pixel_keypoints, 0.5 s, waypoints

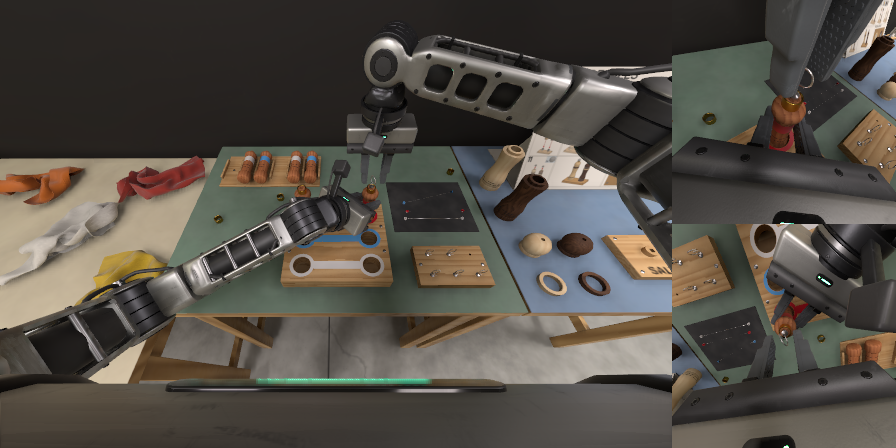R 78 -98 462, 3 58 82, -100 -1 5, 26. L 78 -55 525, 62 -24 74, 71 58 -40, 27. Base. Head 0 55. Camera 487, 0 -57 -82

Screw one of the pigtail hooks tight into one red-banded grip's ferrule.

R544345498541428502531428497 L501479499539470503526458496 B500500500
